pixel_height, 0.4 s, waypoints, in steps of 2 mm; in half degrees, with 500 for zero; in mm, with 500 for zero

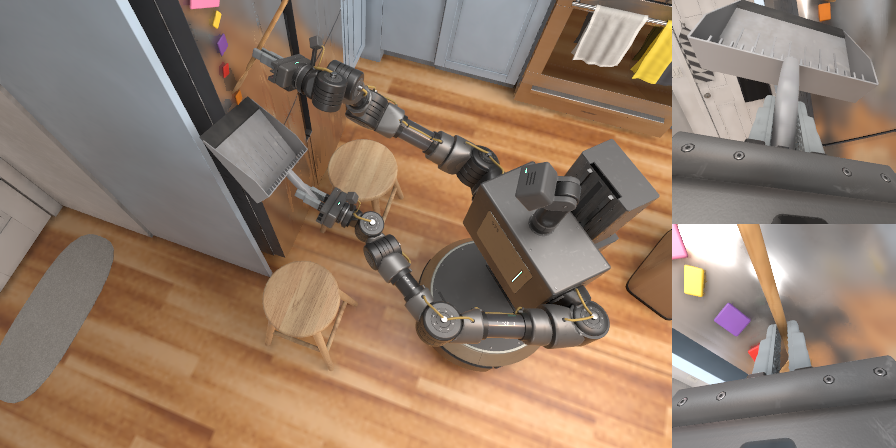R -227 897 859, -81 -1 58, 49 53 69, 10. L -148 1167 622, -87 -20 45, 34 42 84, 22. Camera 2205, -4 91 41, 100 5 0

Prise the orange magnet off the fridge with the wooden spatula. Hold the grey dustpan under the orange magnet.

R258059646499500499490 L300189519501499500478
